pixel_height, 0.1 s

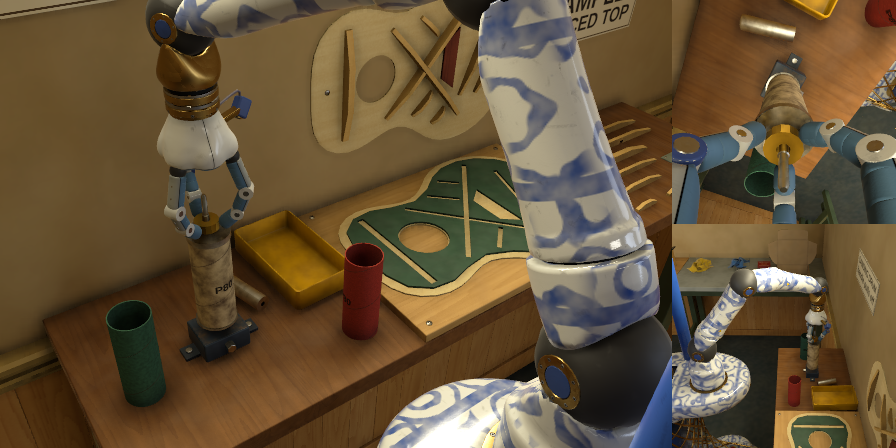R -151 488 675, 0 100 -1, 53 -1 -85, 32, tips 0 -25 146, 20 11 146, -21 12 146. Base. Camera 706, 1 59 81, 100 -2 0

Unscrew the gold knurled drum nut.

R205217218501527500523t500487501i512507500m488507500 B500500500
